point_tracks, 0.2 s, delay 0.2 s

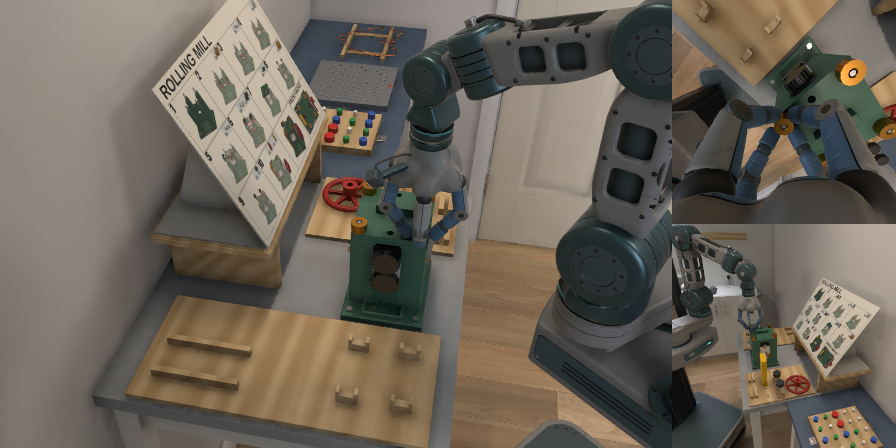R 129 7 1059, -1 77 64, 17 -63 76, 21, tips 0 -19 158, 19 0 157, 0 21 157, -21 0 157. Base. Camera 849, 0 -77 -63
0: (426.9, 162.8, 0.983)
1: (418.8, 236.5, 1.043)
2: (420.8, 219.4, 1.075)
3: (0.000, -0.019, 0.158)
4: (0.019, 0.000, 0.157)
5: (0.000, 0.021, 0.157)
6: (-0.021, 0.000, 0.157)
base: (0.000, 0.000, 0.000)

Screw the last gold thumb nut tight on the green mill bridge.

0: (427.7, 162.0, 0.984)
1: (413.1, 229.5, 1.056)
2: (428.3, 225.0, 1.064)
3: (0.000, -0.013, 0.155)
4: (0.012, 0.000, 0.154)
5: (0.000, 0.015, 0.155)
6: (-0.014, 0.000, 0.154)
